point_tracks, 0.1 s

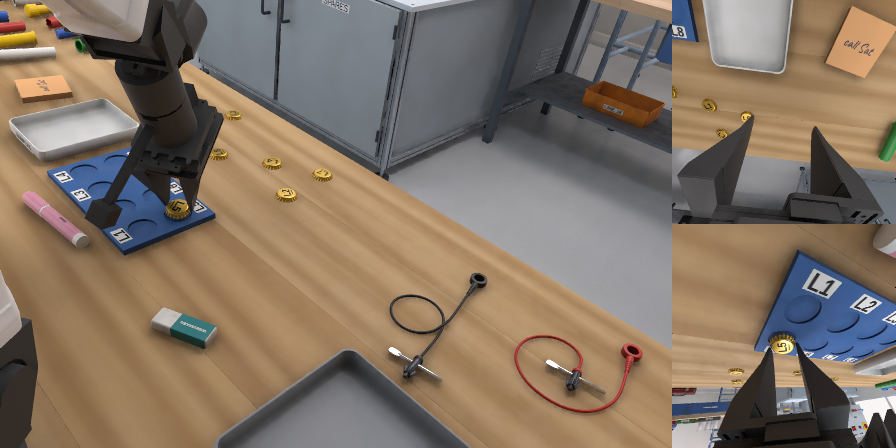R -195 -30 684, -1 45 89, -98 -20 9, 31. L -339 -299 882, -9 82 57, -64 -48 60, 75. Camera 428, 11 -80 -59
0: (149.0, 142.7, 0.577)
1: (196.9, 203.0, 0.682)
2: (157.7, 195.1, 0.686)
10: (112.3, -46.5, 0.815)
11: (110.6, 27.6, 0.911)
12: (134.9, 44.4, 0.854)

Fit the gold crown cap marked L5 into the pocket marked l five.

0: (148.3, 147.8, 0.578)
1: (195.8, 207.3, 0.683)
2: (157.4, 199.5, 0.687)
10: (112.3, -46.5, 0.815)
11: (110.7, 27.7, 0.911)
12: (135.0, 44.5, 0.854)
